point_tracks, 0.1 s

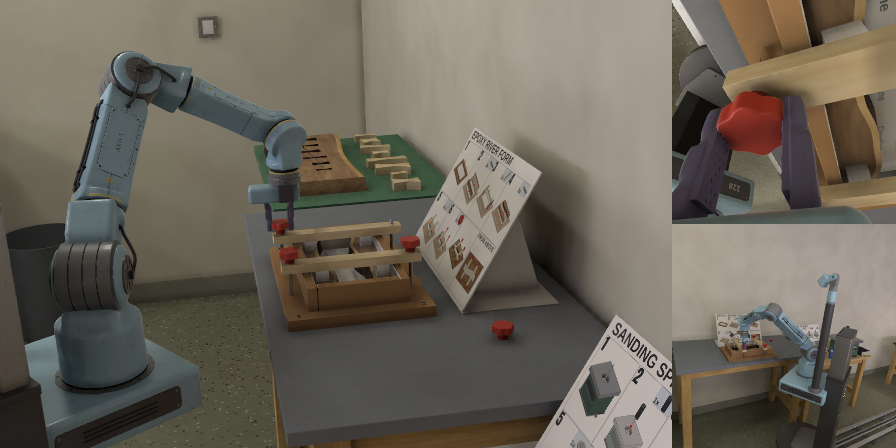R -102 0 1899, 5 95 30, 100 -7 6, 33. Base. Camera 693, -5 -95 -31
0: (283.3, 168.1, 1.862)
1: (274.6, 223.7, 1.897)
2: (299.3, 222.1, 1.900)
base: (0.000, 0.000, 0.000)

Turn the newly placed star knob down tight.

0: (282.4, 169.0, 1.855)
1: (276.9, 223.3, 1.900)
2: (295.1, 224.8, 1.884)
